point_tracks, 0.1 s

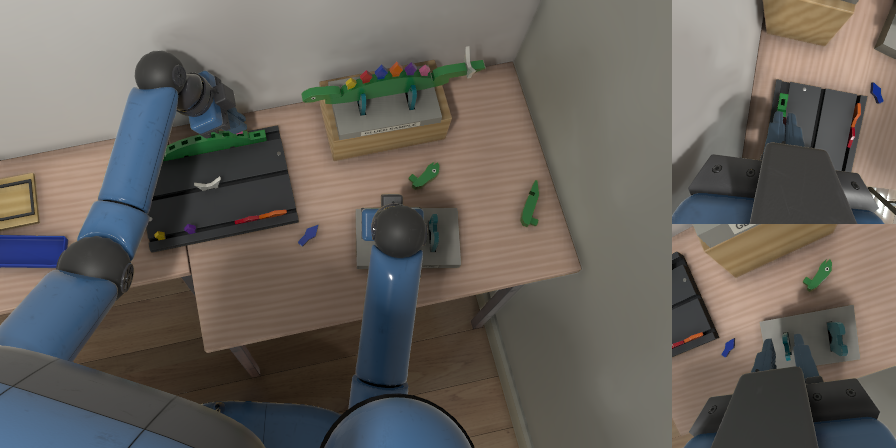R 87 -9 1301, -2 -9 100, 100 -1 1, 28. L -178 -180 1364, 40 21 89, 21 93 -31, 6. Base. Camera 1336, 1 -32 -95
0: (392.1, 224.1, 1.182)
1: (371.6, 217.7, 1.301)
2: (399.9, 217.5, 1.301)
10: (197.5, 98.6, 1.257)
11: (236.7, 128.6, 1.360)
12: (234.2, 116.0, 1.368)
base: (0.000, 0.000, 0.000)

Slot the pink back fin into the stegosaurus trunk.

0: (392.1, 224.2, 1.181)
1: (371.6, 217.8, 1.300)
2: (399.9, 217.6, 1.301)
10: (197.9, 99.5, 1.260)
11: (236.7, 128.0, 1.364)
12: (234.8, 118.1, 1.370)
